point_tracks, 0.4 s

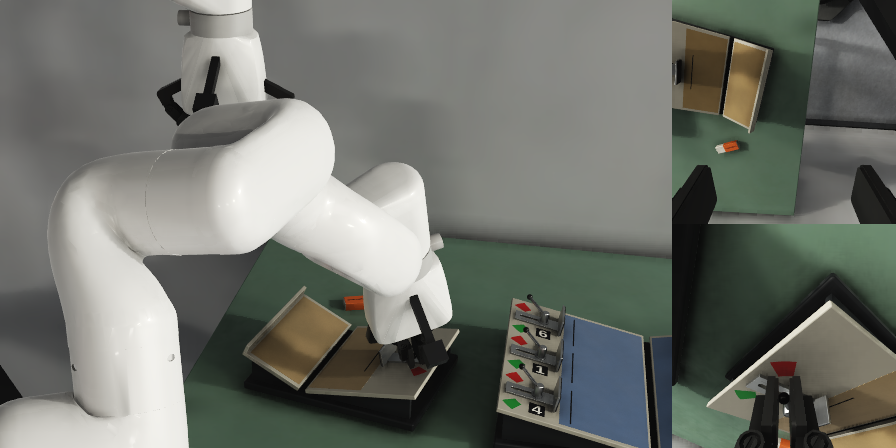R 97 155 1421, 14 73 67, -94 31 -15, 7. L -136 -98 1416, 1 91 42, -99 -5 14, 89. Camera 846, 0 -90 -43
0: (402.1, 279.3, 1.340)
1: (421.2, 341.7, 1.422)
2: (401.3, 348.6, 1.419)
10: (222.2, 53.2, 1.366)
11: (185.3, 143.7, 1.423)
12: (269.4, 147.3, 1.408)

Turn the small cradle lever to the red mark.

0: (399.1, 280.4, 1.339)
1: (424.5, 341.1, 1.422)
2: (391.2, 352.5, 1.415)
10: (221.9, 53.1, 1.366)
11: (185.1, 143.6, 1.423)
12: (269.2, 147.3, 1.408)
